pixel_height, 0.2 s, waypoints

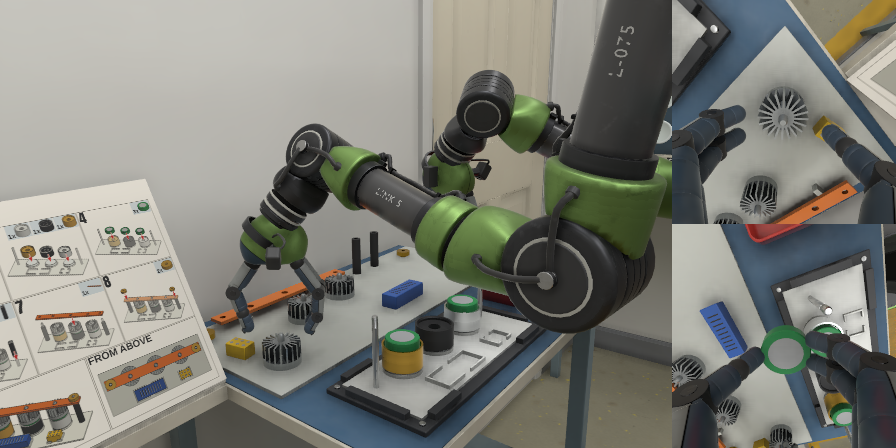R 169 253 850, 0 100 1, 57 1 -82, 36, tips 0 -26 145, 12 27 146, -12 27 146. L -90 313 714, 0 100 0, -100 0 0, 70, tips 0 44 145, 12 -43 147, -12 -43 147. Base. Camera 375, -1 24 97, 100 4 0

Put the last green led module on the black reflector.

R440252130500494500485t500512497i500490497m500490497 L278320061500500500501t500500500i500500500m500500500 B500500500
